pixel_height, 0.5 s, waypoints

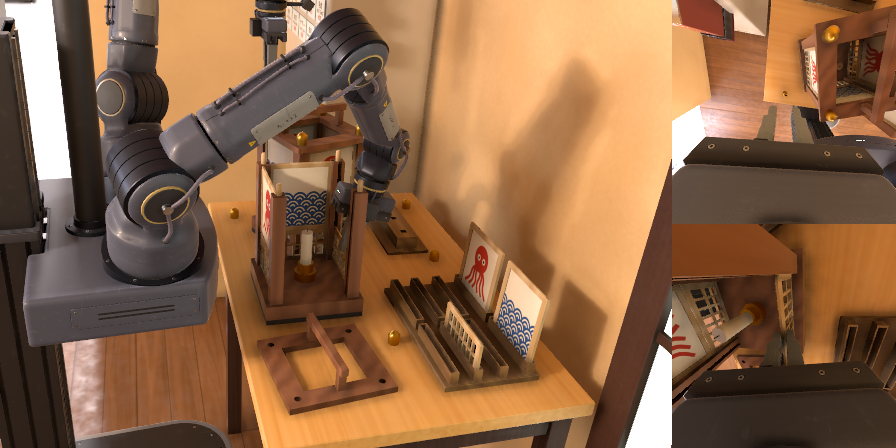R 64 639 1202, -26 96 -7, 93 27 26, 7. L -126 392 1573, 1 100 0, 33 0 -95, 20. Base. Camera 756, 3 44 90, 100 -6 0

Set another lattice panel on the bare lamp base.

R346248108500500500525 B500500500
